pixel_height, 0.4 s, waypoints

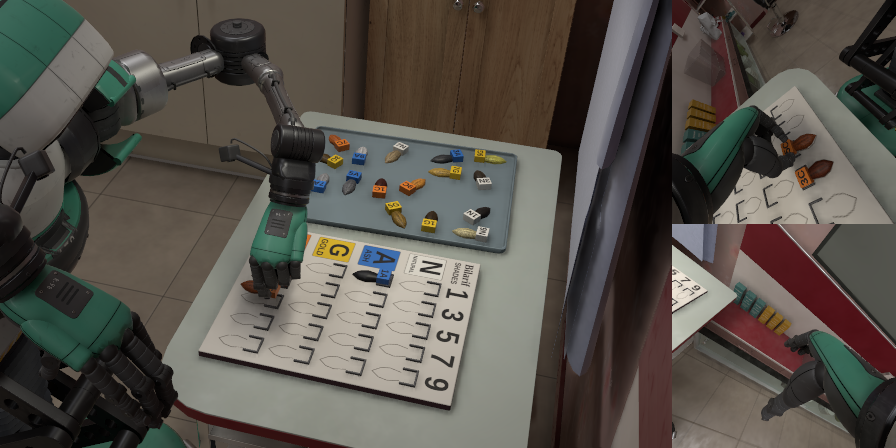R -196 622 549, 0 100 0, 97 0 -26, 96, tips 15 -12 123, 21 106 124, 4 106 125, -13 107 122, -28 104 102. L -77 902 998, 2 99 11, 27 -11 96, 8, tips 15 -31 124, 15 -64 125, 7 -45 63, -10 -42 56, -22 -42 51. Base. Camera 950, 1 62 79, 100 -2 0

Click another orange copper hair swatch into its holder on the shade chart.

R106381329 L269284047499499499492t502480492i503521492m500500500r500500500l500500500 B500500500
